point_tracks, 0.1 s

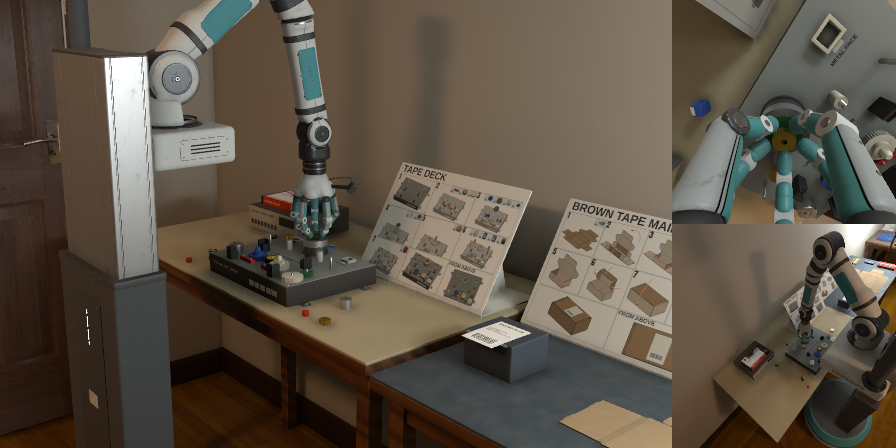R -53 17 2128, 0 97 26, -94 9 -32, 30, tips 0 -23 147, 22 -7 147, 13 18 146, -13 19 147, -22 -7 147. Base. Camera 1484, 0 -96 -26
0: (313.6, 183.2, 2.097)
1: (323.2, 228.7, 2.136)
2: (304.5, 230.5, 2.120)
3: (0.000, -0.023, 0.147)
4: (0.022, -0.007, 0.147)
5: (0.013, 0.018, 0.146)
6: (-0.013, 0.019, 0.147)
7: (-0.022, -0.007, 0.147)
base: (0.000, 0.000, 0.000)

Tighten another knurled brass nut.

0: (313.5, 183.2, 2.097)
1: (323.3, 228.8, 2.136)
2: (304.3, 230.4, 2.121)
4: (0.021, -0.007, 0.147)
5: (0.014, 0.018, 0.146)
7: (-0.022, -0.008, 0.147)
